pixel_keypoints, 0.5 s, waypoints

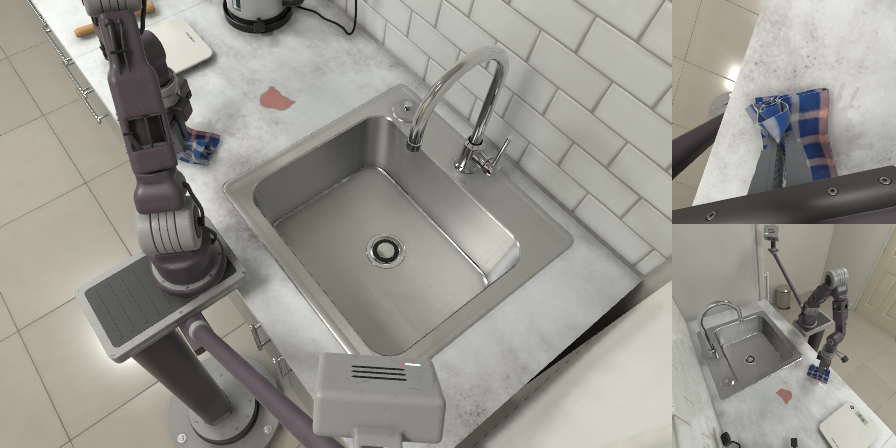R -331 -173 1131, -2 49 87, 29 -83 48, 7. Camera 1094, 1 -50 -87

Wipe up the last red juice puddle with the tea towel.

R340292528352356526355345523
